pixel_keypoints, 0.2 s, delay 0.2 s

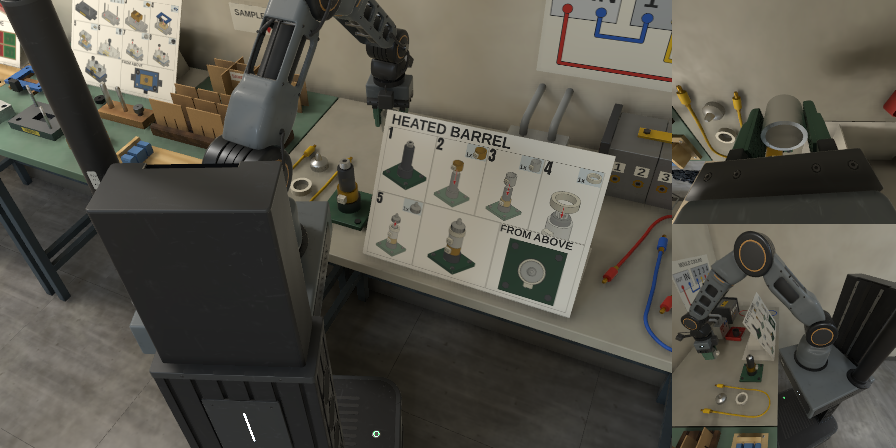R 127 -241 1433, 10 72 69, 96 12 -27, 46. Base. Camera 1769, -10 -72 -69

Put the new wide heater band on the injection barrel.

R533251441525324445547329443 B500500500
